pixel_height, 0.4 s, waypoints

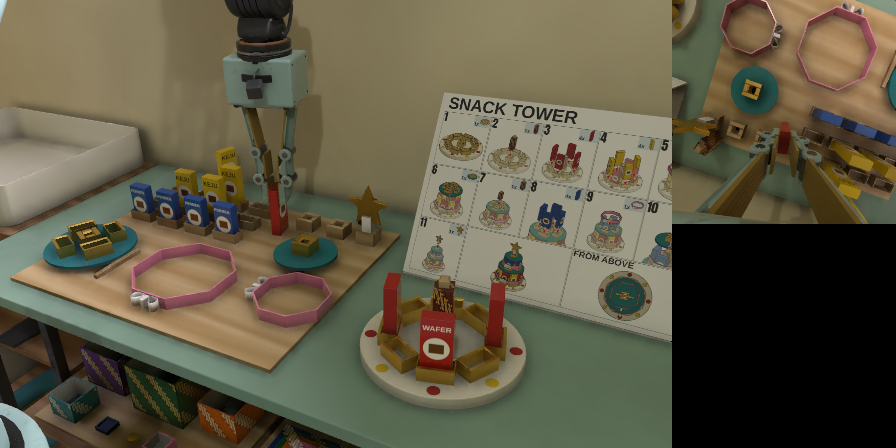R -124 457 1049, 0 100 0, -96 0 30, 17. Camera 551, -2 45 89, 100 4 0

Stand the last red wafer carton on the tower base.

R280168137500492500496
